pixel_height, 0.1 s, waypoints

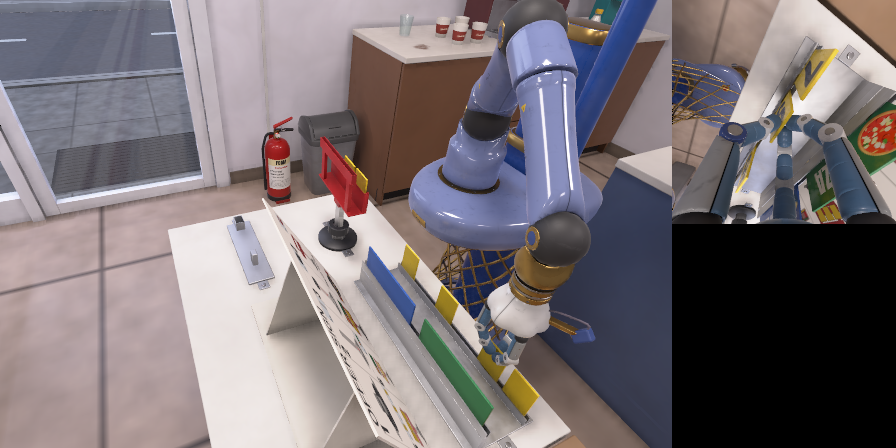R 307 573 393, -1 100 0, -91 0 -42, 5, tips 0 -13 147, 9 5 147, -6 5 147. Base. Camera 658, 3 62 78, 100 -5 0

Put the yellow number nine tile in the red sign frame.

R496348086500500500495t500508497i492495496m503497497 B500500500
